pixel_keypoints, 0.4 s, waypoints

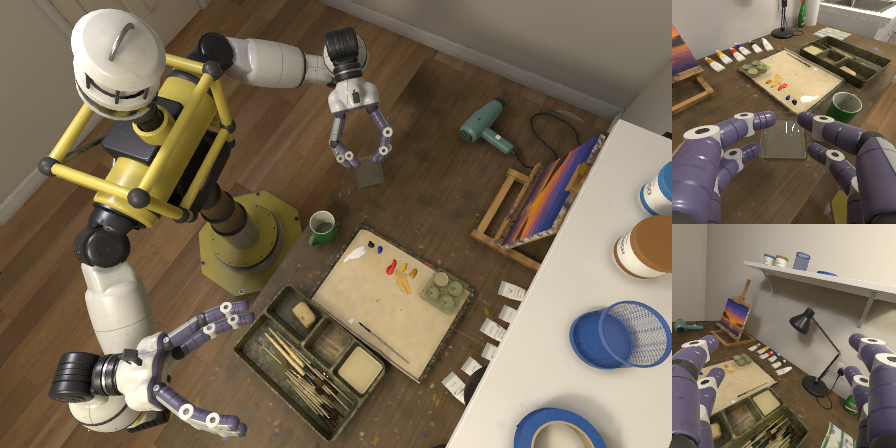R -203 292 850, 100 -8 -1, 6 79 -61, 202, tips 29 -117 235, 29 116 235, -29 116 235, -29 -116 235. L 92 -198 1259, 22 95 23, -97 22 4, 31, tips 29 32 230, 29 -25 228, -29 -52 234, -29 53 234. Camera 2075, -11 -35 -93

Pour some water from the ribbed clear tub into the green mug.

R345715500406635500397795500 L501364490499425489518420489t500502501i500498501m500527494r500473495
